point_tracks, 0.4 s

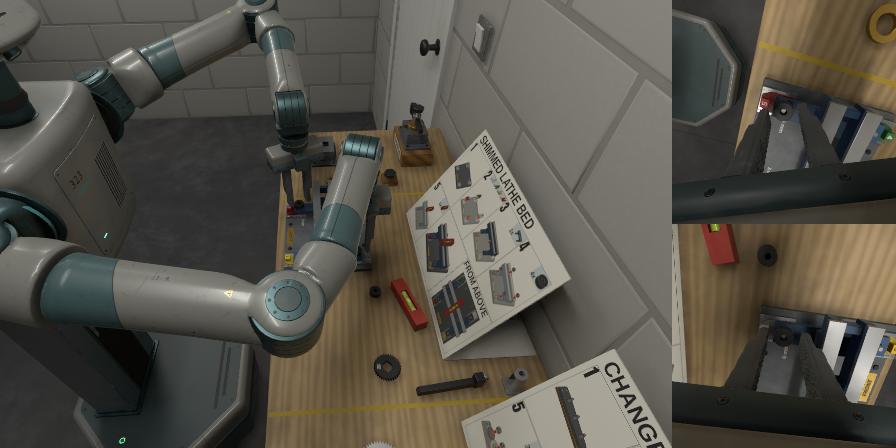R 48 50 933, 0 70 72, -100 4 -4, 40. L -97 -67 1044, 0 70 72, 89 -33 32, 36. Base. Camera 769, 0 -70 -72
0: (357.6, 207.0, 0.847)
1: (368.1, 243.7, 0.935)
2: (342.7, 244.8, 0.932)
10: (294.7, 160.3, 0.958)
11: (307.5, 194.1, 1.053)
12: (288.1, 200.7, 1.035)
base: (0.000, 0.000, 0.000)

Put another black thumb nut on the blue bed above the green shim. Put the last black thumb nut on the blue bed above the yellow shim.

0: (358.8, 204.6, 0.757)
1: (369.5, 242.9, 0.849)
2: (343.0, 249.6, 0.836)
10: (300.9, 147.8, 0.899)
11: (311.0, 182.6, 1.000)
12: (296.5, 194.3, 0.969)
